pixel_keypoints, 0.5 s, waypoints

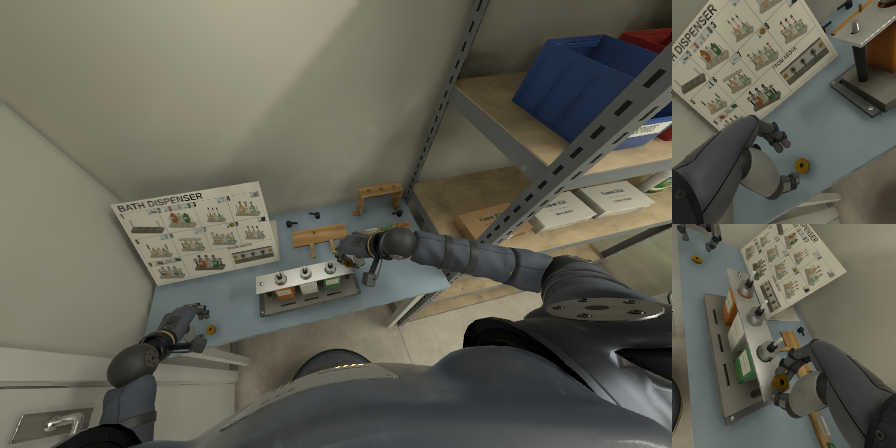R 41 117 676, -1 57 82, -84 -45 30, 19, tips 15 31 124, 24 66 125, 6 65 125, -10 43 56, -22 41 51. L -384 293 642, 0 58 82, 19 80 -57, 38, tips 15 -20 125, 23 -73 125, 6 -74 126, -10 -40 66, -21 -39 60. Base. Camera 762, 0 -57 -82

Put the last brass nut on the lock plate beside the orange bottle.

R515526499516559503509553496t502514496i498491497m500494498r500500500l500500500 L346639530368672522370636528t500500500i500501500m500500500r501500500l500500500 B500500500
